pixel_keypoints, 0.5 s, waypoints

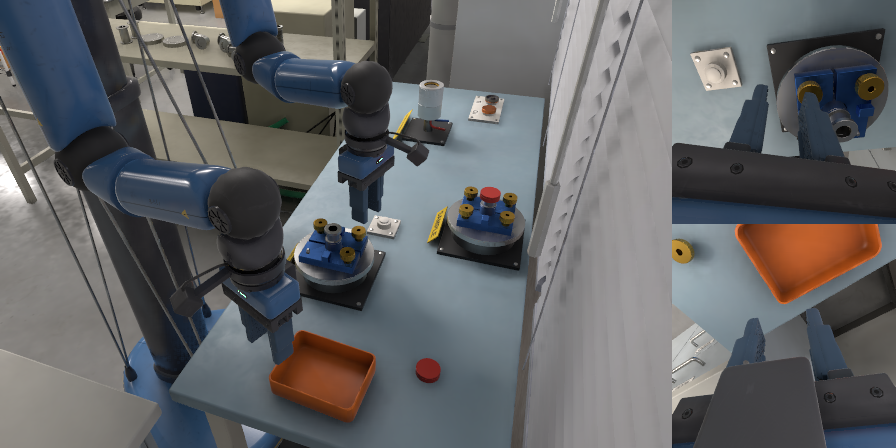R -88 154 665, 3 79 62, 72 41 -56, 42. L 54 -26 882, 4 78 62, -62 51 -60, 31. Base. Camera 643, -4 -78 -62

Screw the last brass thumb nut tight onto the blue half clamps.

R416521683406614634447605695 L567324598563421588565400594 B500500500
